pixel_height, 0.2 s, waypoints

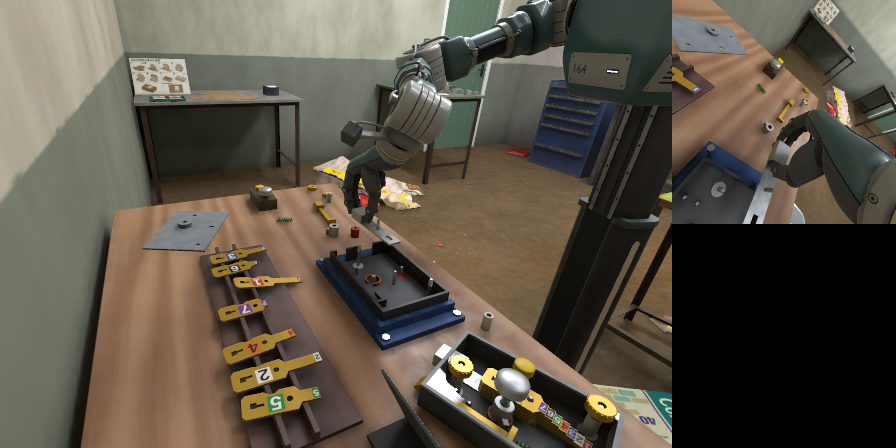R 60 280 620, 0 100 0, -48 1 88, 30, tips 15 24 124, 24 68 125, 6 69 125, -10 42 56, -22 42 51. Base. Camera 361, 2 45 89, 100 -4 0

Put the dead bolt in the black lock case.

R365230069500504500485t502521494i499490498m499490497r500499501l501499501 B500500500
